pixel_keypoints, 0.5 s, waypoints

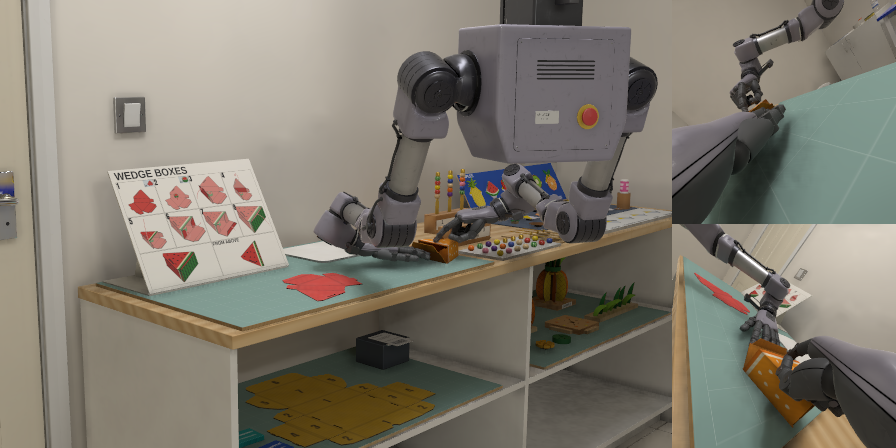R 321 64 2371, -40 90 16, -92 -40 -5, 0, tips 33 78 95, 26 109 122, 5 40 64, -11 37 59, -27 36 54. L 153 144 2293, 35 89 28, -87 42 -25, 30, tips 56 -104 74, 30 -143 97, 5 -155 100, -20 -144 98, -44 -122 85. Base. Camera 1297, 0 -99 -17

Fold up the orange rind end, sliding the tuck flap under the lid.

R644473501629538501622533501t500500500i498483504m500500501r500500500l500500500 L543523499551590500566579499i500500500m500502502r500499499l500500500 B500500500
